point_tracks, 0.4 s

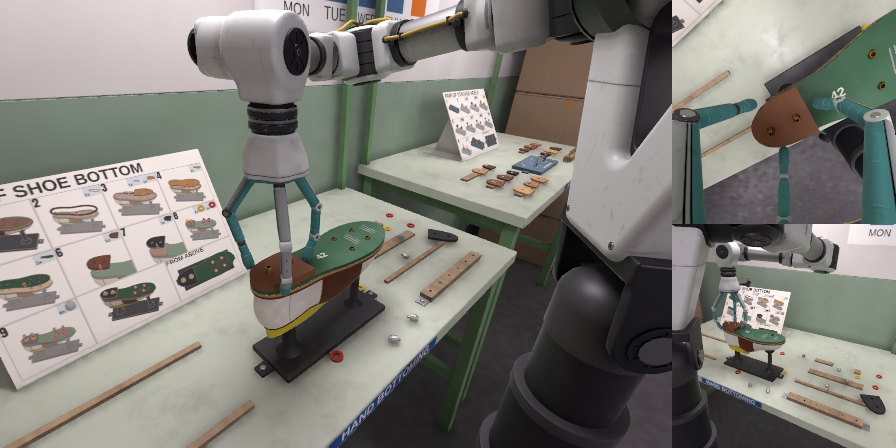R -83 65 519, -3 89 45, 97 14 -20, 85, tips 0 -48 199, 43 25 199, -42 24 200. Base. Camera 482, 5 -89 -45
0: (275.6, 191.9, 0.465)
1: (246.7, 261.2, 0.530)
2: (312.9, 272.7, 0.509)
3: (0.000, -0.048, 0.199)
4: (0.043, 0.025, 0.199)
5: (-0.042, 0.024, 0.200)
base: (0.000, 0.000, 0.000)

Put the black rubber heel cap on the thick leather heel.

0: (275.6, 161.4, 0.447)
1: (251.8, 238.1, 0.509)
2: (307.2, 247.0, 0.492)
3: (0.000, -0.043, 0.199)
4: (0.037, 0.022, 0.199)
5: (-0.036, 0.021, 0.198)
